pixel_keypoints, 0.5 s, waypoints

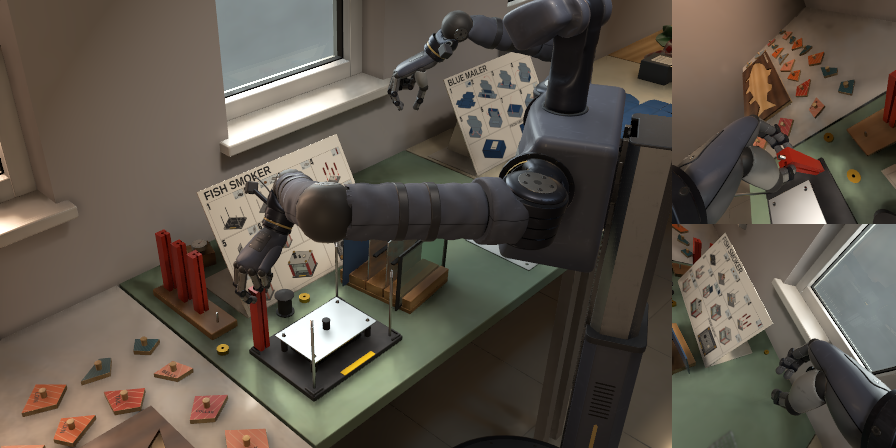R 179 -296 1861, 1 85 53, -98 -9 16, 22, tips 15 28 125, 24 65 125, 6 66 126, -10 40 66, -22 39 60. L -157 134 1492, 5 84 54, 68 -42 60, 19, tips 15 -29 124, 24 -63 125, 6 -64 125, -10 -43 56, -22 -42 51. Base. Camera 1062, -1 -85 -53

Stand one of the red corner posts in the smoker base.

R573251500t500500500i500501500m500500500r500500500l500500499 L415528502426598500416607506t502485496i499507498m499508497r500501500l500500500 B500500500
